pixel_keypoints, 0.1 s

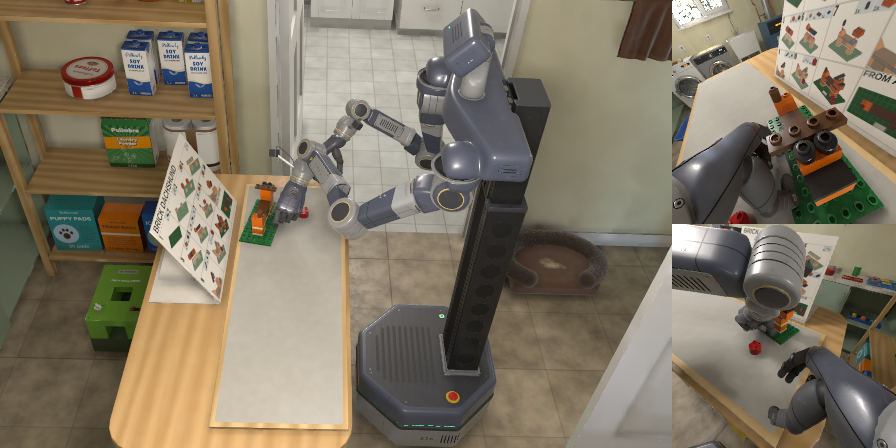R -24 -145 2132, 7 97 24, -98 12 -18, 42, tips 15 18 124, 24 75 125, 6 75 125, -10 40 66, -22 39 59. L -180 -12 2047, -35 65 68, 19 -66 73, 16, tips 17 -25 106, 17 -68 107, 6 -45 63, -10 -43 56, -22 -42 51. Base. Camera 2253, 4 -74 -67

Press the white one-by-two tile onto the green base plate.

R488375500499429500483432501t500500500i500500500m500500500r500500500l500500500 L451454501441491498439497503t500499500i500503499m500500500r500500500l500500500 B500500500
